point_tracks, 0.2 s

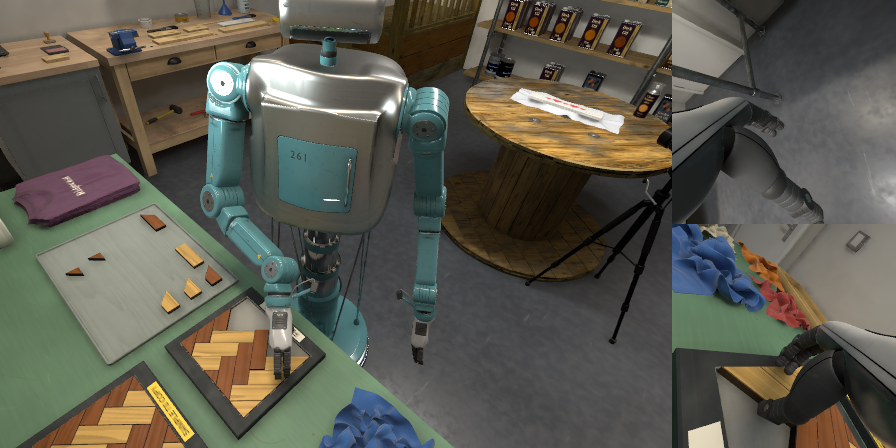R -126 332 889, -6 89 46, 5 46 -88, 46, tips 16 15 125, 24 77 126, 6 77 125. L 283 398 1249, 25 51 82, 22 -85 47, 96, tips 15 12 123, 21 -106 124, 4 -106 125. Base. Camera 1680, 7 -75 -66
0: (282.2, 323.7, 0.834)
1: (283.5, 351.1, 0.918)
2: (281.4, 373.1, 0.860)
3: (0.016, 0.015, 0.125)
4: (0.024, 0.077, 0.126)
5: (0.006, 0.077, 0.125)
10: (416.6, 331.6, 1.151)
11: (420.9, 324.4, 1.277)
12: (416.9, 359.0, 1.222)
13: (0.015, 0.012, 0.123)
14: (0.021, -0.106, 0.124)
15: (0.004, -0.106, 0.125)
base: (0.000, 0.000, 0.000)

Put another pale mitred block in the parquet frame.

0: (282.0, 323.5, 0.834)
1: (283.3, 351.2, 0.918)
2: (281.1, 372.7, 0.860)
3: (0.015, 0.017, 0.125)
10: (416.6, 331.6, 1.151)
11: (421.0, 324.5, 1.277)
12: (416.9, 359.1, 1.222)
